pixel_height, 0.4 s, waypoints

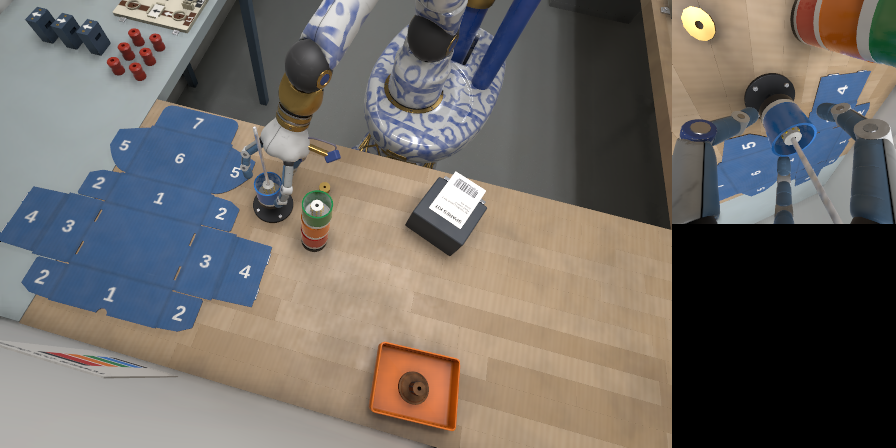R -94 628 360, -30 91 -29, -64 -41 -65, 79, tips 0 -41 146, 44 25 147, -44 25 147. Base. Camera 718, 5 92 39, 100 -5 0

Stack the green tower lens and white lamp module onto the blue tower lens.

R290159140498490502501t500500500i500500500m500500500
